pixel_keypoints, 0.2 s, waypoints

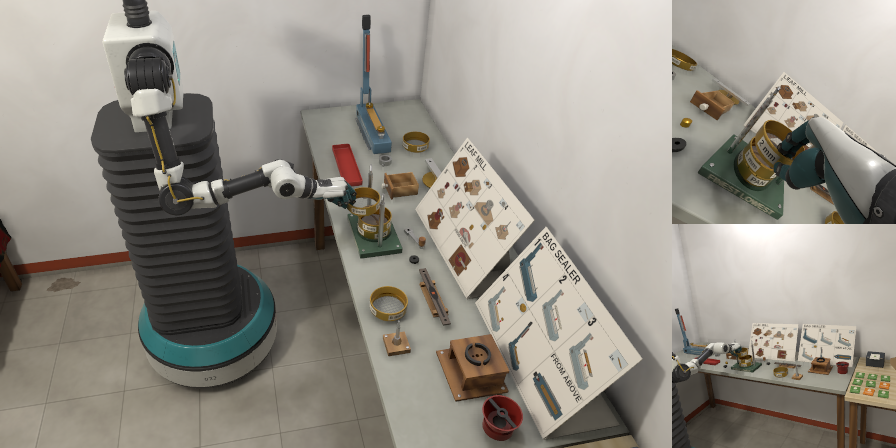R 33 -63 1733, 48 59 65, 85 -51 -16, 1, tips 15 38 124, 24 53 126, 7 54 125, -10 43 56, -22 42 51. Base. Camera 1215, 0 -76 -65

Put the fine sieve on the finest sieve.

R503431507519471505523468506t502514494i498493497m499492496r500500500l501500501
